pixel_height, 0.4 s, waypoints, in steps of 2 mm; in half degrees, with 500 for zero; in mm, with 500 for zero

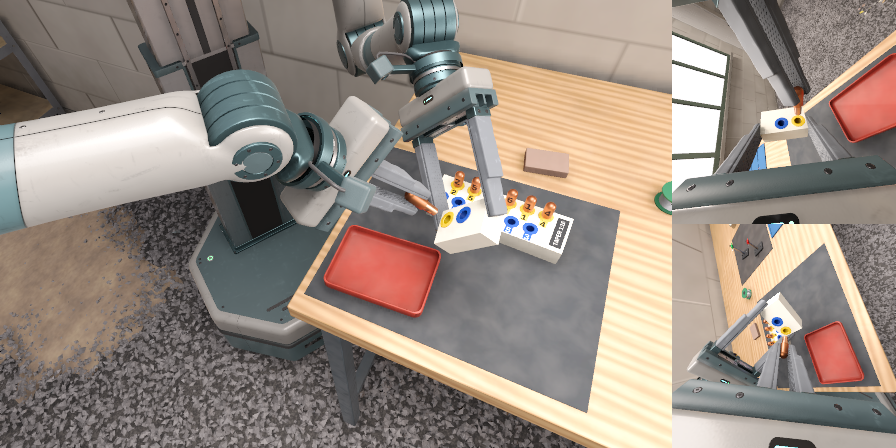R 63 431 355, 60 74 30, -63 67 -40, 14. L 133 456 344, 15 50 -85, -54 76 35, 80. Camera 1451, -6 80 59, 100 7 0

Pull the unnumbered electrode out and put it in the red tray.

R393209498464470482486 L485248480504486546490
